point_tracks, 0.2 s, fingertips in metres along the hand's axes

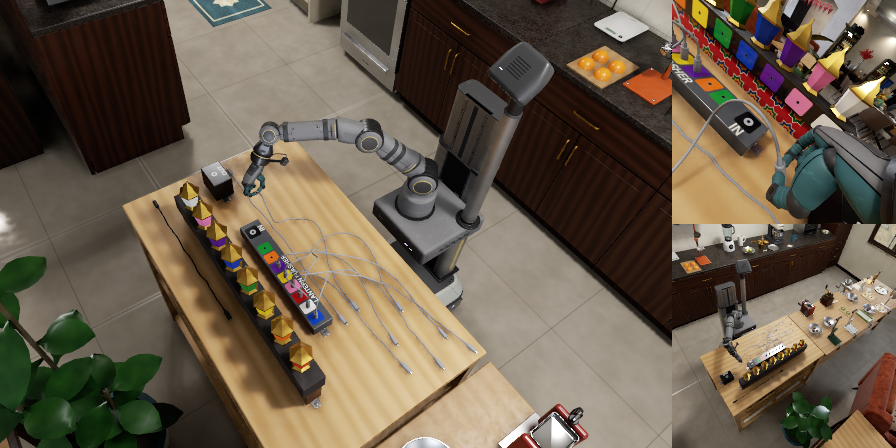R -266 -100 1743, 8 66 75, -77 52 -37, 3, tips 15 27 90, 15 49 92, 6 37 53. Base. Camera 1444, 5 -60 -80
0: (247.5, 166.2, 1.653)
1: (257.8, 191.3, 1.747)
2: (252.1, 194.7, 1.739)
3 thumb: (0.015, 0.027, 0.090)
4 index: (0.015, 0.049, 0.092)
5 middle: (0.006, 0.037, 0.053)
base: (0.000, 0.000, 0.000)

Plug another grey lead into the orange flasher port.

0: (248.9, 174.8, 1.635)
1: (262.5, 203.4, 1.713)
2: (257.4, 206.5, 1.705)
3 thumb: (0.016, 0.037, 0.086)
4 index: (0.017, 0.040, 0.087)
